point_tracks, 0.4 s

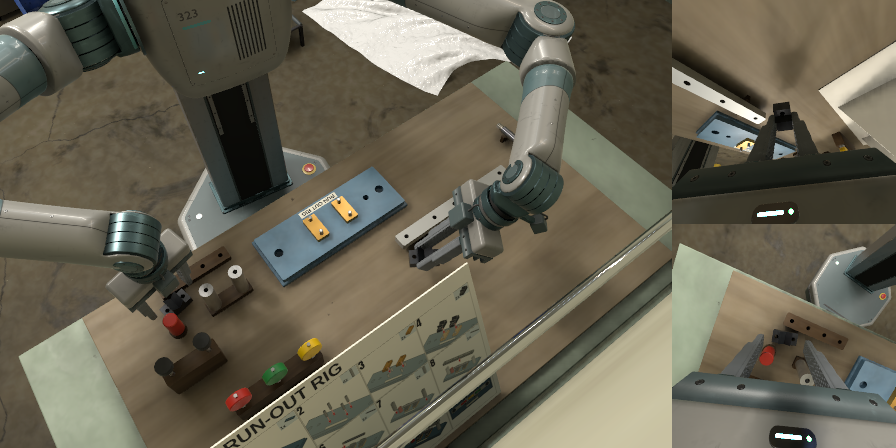R -303 128 973, -10 40 91, 63 -68 37, 74. L 164 58 997, -50 45 74, 3 86 -50, 28. Base. Camera 977, -4 -50 -87
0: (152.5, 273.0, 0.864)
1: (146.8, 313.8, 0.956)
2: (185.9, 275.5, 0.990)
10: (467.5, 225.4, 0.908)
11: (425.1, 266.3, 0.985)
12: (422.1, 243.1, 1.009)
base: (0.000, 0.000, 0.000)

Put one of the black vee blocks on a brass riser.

0: (152.7, 273.1, 0.864)
1: (146.8, 313.9, 0.956)
2: (186.0, 275.6, 0.990)
10: (434.2, 211.5, 0.914)
11: (391.7, 240.2, 1.005)
12: (396.7, 223.1, 1.023)
